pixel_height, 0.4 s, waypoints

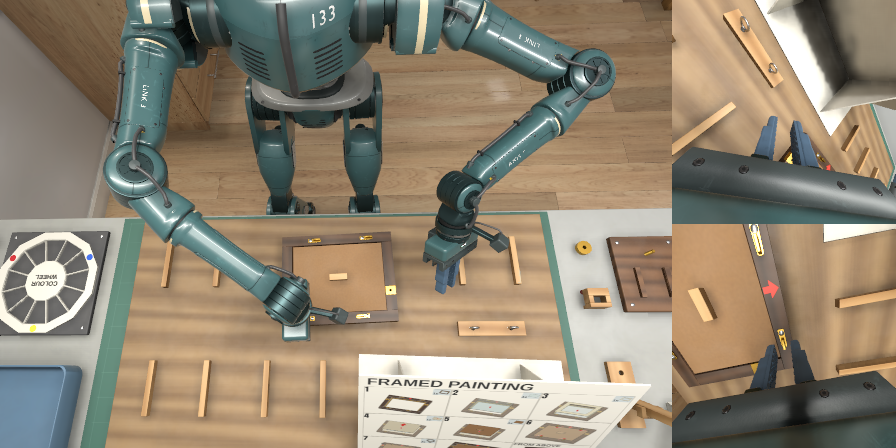R -114 861 113, 0 100 0, 4 0 -100, 20. L 179 819 172, -1 79 -61, -73 -43 -54, 20. Base. Camera 923, -5 94 35, 100 5 0

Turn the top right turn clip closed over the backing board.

R303318046500500500480 L444282104 B500500500
